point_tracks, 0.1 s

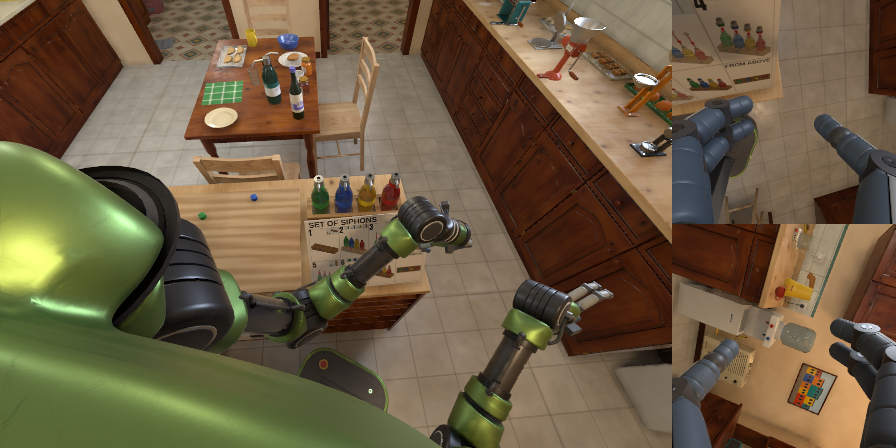R 607 197 626, 94 -8 33, 12 -82 -55, 80, tips 0 -49 145, 12 47 146, -12 48 146. L 291 61 716, 22 30 93, 97 3 -24, 53, tips 0 36 145, 12 -35 147, -12 -34 147. Base. Camera 965, 0 -53 -85
0: (553.5, 314.5, 0.586)
1: (573.2, 317.5, 0.654)
2: (600.5, 290.6, 0.599)
3: (0.000, -0.049, 0.145)
4: (0.012, 0.047, 0.146)
5: (-0.012, 0.048, 0.146)
10: (448.4, 233.5, 0.605)
11: (454.7, 245.6, 0.707)
12: (426.4, 244.4, 0.725)
13: (0.000, 0.036, 0.145)
14: (0.012, -0.035, 0.147)
15: (-0.012, -0.034, 0.147)
base: (0.000, 0.000, 0.000)

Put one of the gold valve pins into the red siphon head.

0: (553.2, 314.2, 0.586)
1: (572.8, 317.3, 0.654)
2: (600.3, 290.2, 0.599)
3: (0.000, -0.050, 0.145)
4: (0.012, 0.048, 0.146)
5: (-0.012, 0.049, 0.146)
10: (448.0, 233.4, 0.605)
11: (454.4, 245.6, 0.707)
12: (426.1, 244.4, 0.725)
13: (0.000, 0.035, 0.145)
15: (-0.012, -0.035, 0.147)
base: (-0.010, 0.046, -0.060)
